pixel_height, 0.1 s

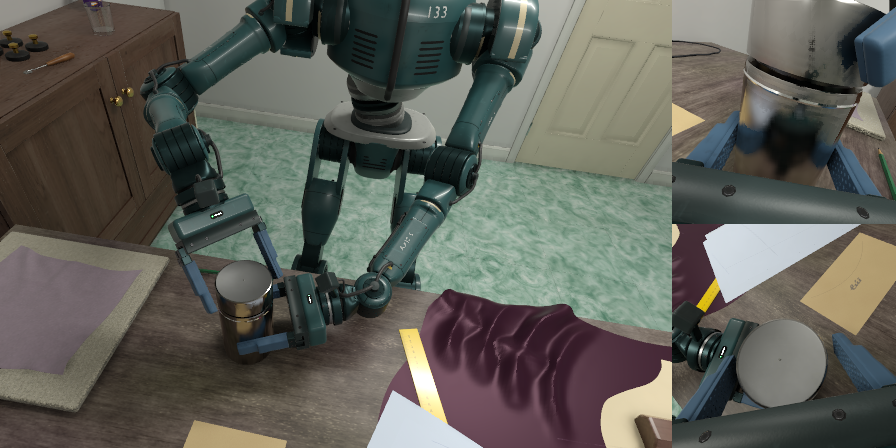R -89 463 379, 46 70 -54, -76 0 -65, 95. L -95 551 380, -96 10 -24, -24 0 97, 79. Camera 613, 6 66 75, 100 -9 0

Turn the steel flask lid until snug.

R244285151500458500500 L242321062500500500490
